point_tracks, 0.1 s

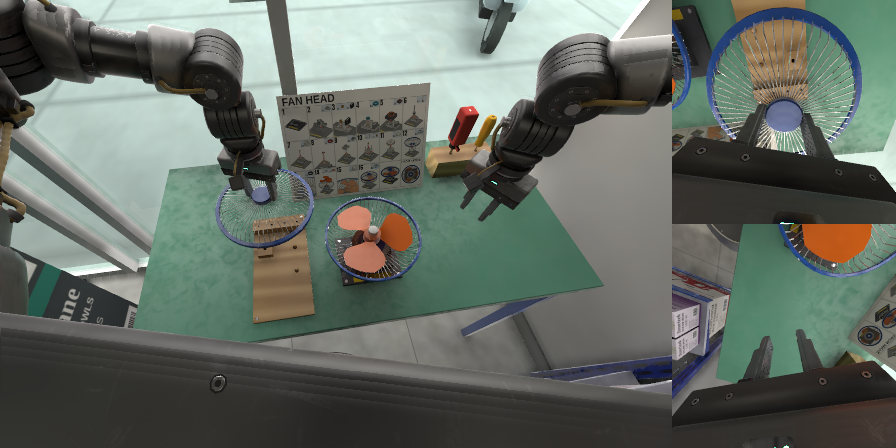R 297 -32 588, 0 53 85, -69 -61 38, 34. L -173 -73 637, 0 53 85, -98 -17 11, 49. Camera 696, 0 -53 -85
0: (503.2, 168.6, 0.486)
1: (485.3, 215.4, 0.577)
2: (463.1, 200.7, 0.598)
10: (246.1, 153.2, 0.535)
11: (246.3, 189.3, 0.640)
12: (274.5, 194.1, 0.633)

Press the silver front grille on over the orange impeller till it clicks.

0: (526.2, 166.5, 0.486)
1: (504.8, 213.7, 0.577)
2: (481.8, 199.0, 0.597)
10: (270.7, 152.8, 0.514)
11: (268.8, 190.7, 0.619)
12: (294.0, 194.9, 0.613)
